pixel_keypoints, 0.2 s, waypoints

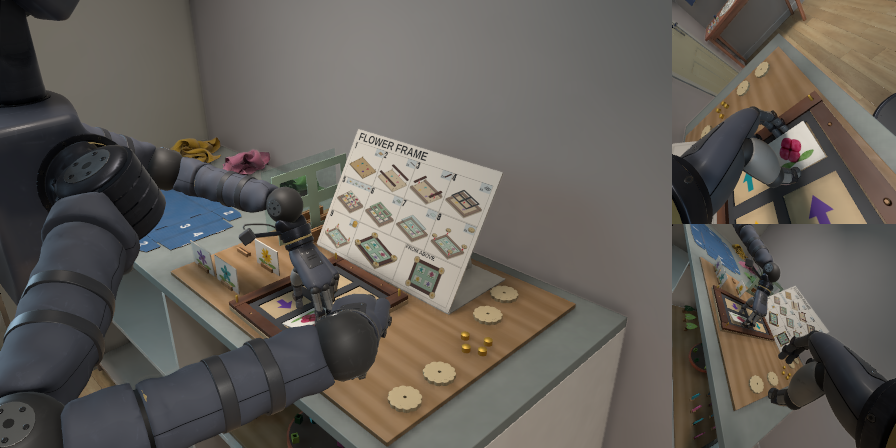R 33 178 859, 21 65 73, -2 -75 66, 48, tips 15 15 125, 23 78 126, 6 78 125, -10 40 66, -21 39 60. L -52 178 1226, -2 86 51, -63 -41 66, 58, tips 15 -10 124, 24 -84 125, 6 -83 125, -10 -40 66, -21 -39 59. Base. Camera 748, -5 -90 -44

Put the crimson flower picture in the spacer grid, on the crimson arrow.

R505617500t500500500i500500500m500499500r500500500l500500500 L475553489466612491487639494t500496500i499503501m500502500r500500499l500500500 B500500500
